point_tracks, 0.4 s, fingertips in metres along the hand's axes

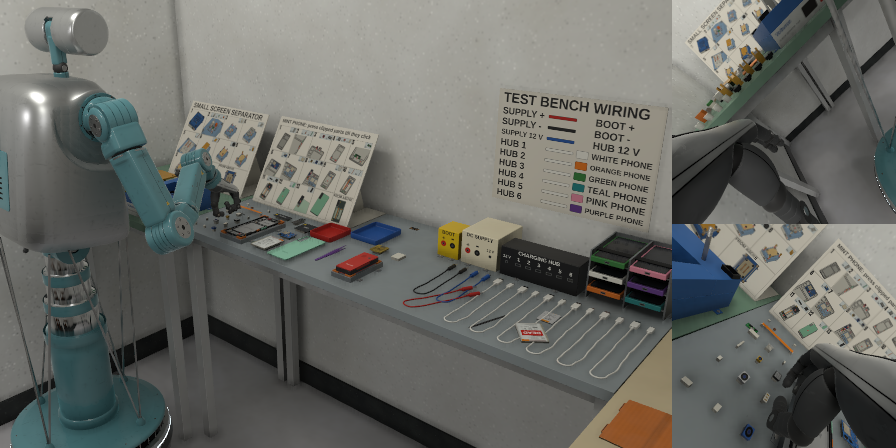R -328 -23 2057, 1 93 36, 66 -28 70, 7, tips 17 31 107, 18 63 108, 6 43 74. L -930 63 2175, 1 93 36, -67 27 -70, 96, tips 15 12 123, 21 -106 124, 4 -106 125. Base. Camera 1543, -1 -93 -36
0: (223.0, 177.3, 2.014)
1: (222.4, 216.6, 2.048)
2: (229.4, 214.2, 2.067)
3 thumb: (0.017, 0.031, 0.107)
4 index: (0.018, 0.063, 0.108)
5 middle: (0.006, 0.043, 0.074)
10: (36.8, 207.3, 2.132)
11: (25.1, 248.3, 2.135)
12: (60.2, 237.7, 2.215)
13 thumb: (0.015, 0.012, 0.123)
14 index: (0.021, -0.106, 0.124)
15 middle: (0.004, -0.106, 0.125)
base: (0.000, 0.000, 0.000)

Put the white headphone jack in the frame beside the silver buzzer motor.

0: (223.0, 178.7, 2.018)
1: (222.2, 218.0, 2.051)
2: (229.2, 215.6, 2.070)
3 thumb: (0.017, 0.032, 0.107)
4 index: (0.017, 0.063, 0.108)
5 middle: (0.007, 0.043, 0.074)
10: (36.8, 207.3, 2.132)
11: (25.2, 248.3, 2.135)
12: (60.2, 237.7, 2.215)
